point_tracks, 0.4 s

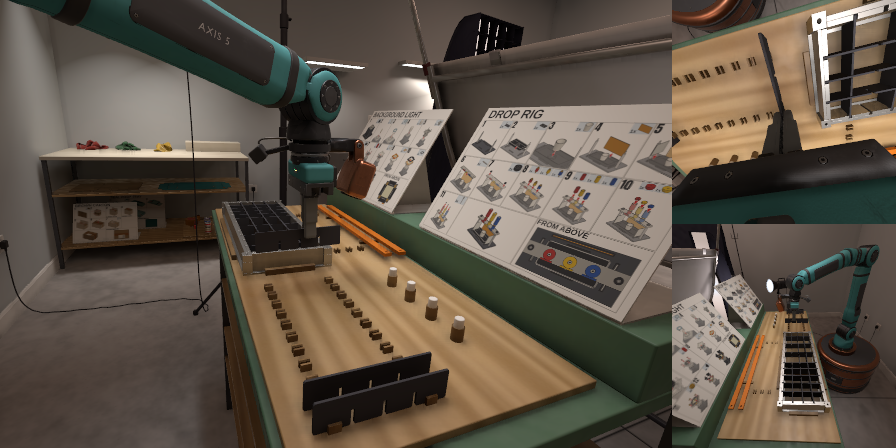R -48 11 631, -3 96 28, -37 -27 89, 2. Camera 299, 5 -96 -27
0: (308.5, 161.0, 0.598)
1: (310.0, 230.9, 0.622)
2: (306.3, 227.5, 0.641)

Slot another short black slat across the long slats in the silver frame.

0: (290.2, 154.8, 0.698)
1: (292.6, 215.0, 0.724)
2: (290.1, 212.6, 0.742)
